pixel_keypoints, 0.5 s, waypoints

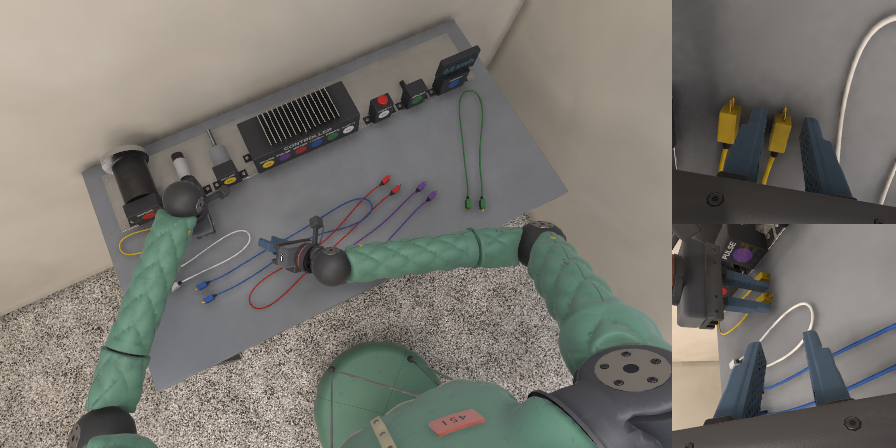R -168 45 1069, -76 -24 60, 64 -10 76, 31. L -346 2 1160, -1 27 96, 36 90 -25, 28. Base. Camera 1141, 1 -27 -96

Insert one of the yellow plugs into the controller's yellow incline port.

R467545500425527500440523500 L361482508375505510373496504 B500500500
